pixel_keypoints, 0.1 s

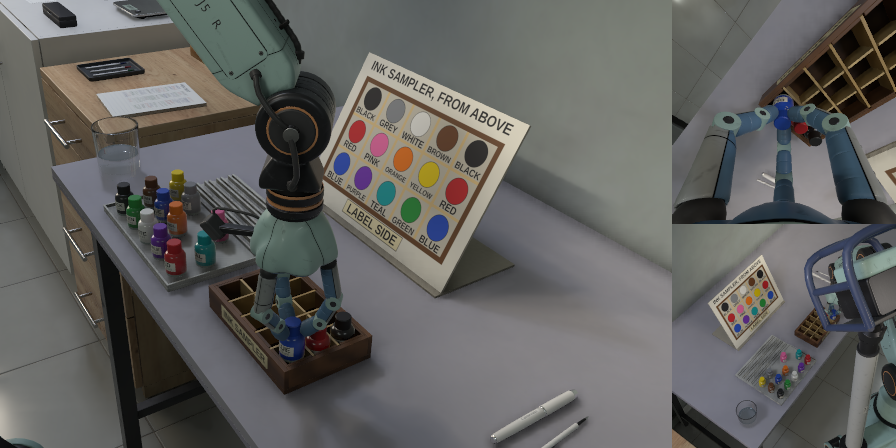R -51 113 821, -5 87 50, 63 -36 69, 15, tips 0 -16 146, 12 6 146, -14 8 146. Base. Camera 1343, 4 -86 -51

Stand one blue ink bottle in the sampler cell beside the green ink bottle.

R456531512449668517461656504t500510495i487492492m514492492 B500500500
